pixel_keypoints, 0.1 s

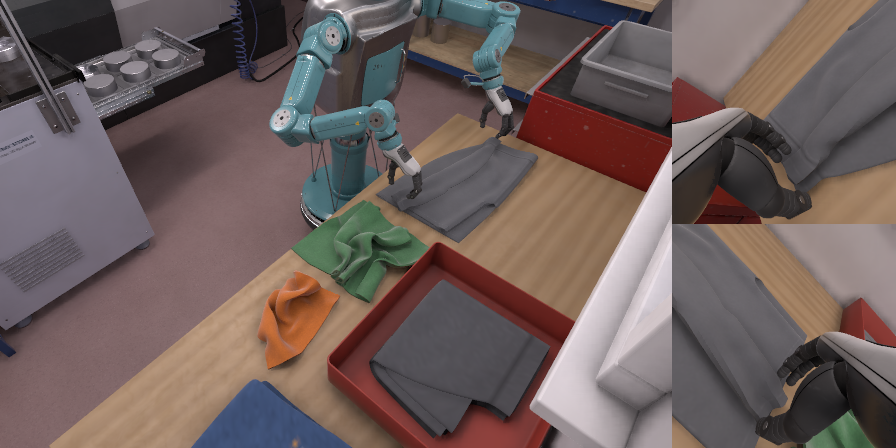R 188 -106 1192, -7 64 77, 75 54 -38, 53, tips 15 13 124, 21 81 125, 4 81 125. L 514 -314 1384, -5 64 77, -67 -59 45, 50, tips 15 -15 125, 22 -79 126, 4 -79 126. Base. Camera 867, 0 -68 -74

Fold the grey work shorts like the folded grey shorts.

R579392490556428493580451492t500494500i500506500m500506500 L669307488644344491664363490t501508500i500493500m500493500
